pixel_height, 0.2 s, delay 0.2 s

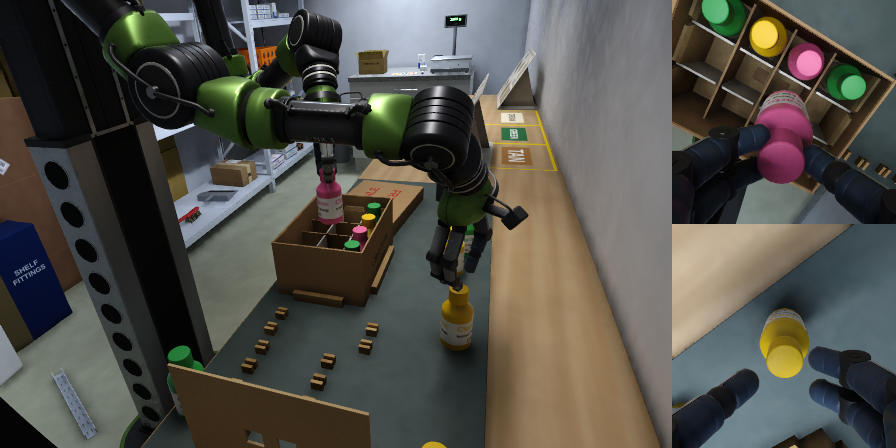R 160 347 512, 0 100 1, -76 0 -65, 31, tips 0 -25 145, 12 24 147, -12 23 147. L -34 255 726, 0 100 2, 9 2 -100, 19, tips 0 19 145, 12 -17 146, -12 -18 146. Base. Camera 496, -3 45 89, 100 7 0

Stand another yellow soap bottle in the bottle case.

R458287117499499500501t500500500i500500500m500500500 L329195190499501500486t500486495i500512496m500512496 B500500500
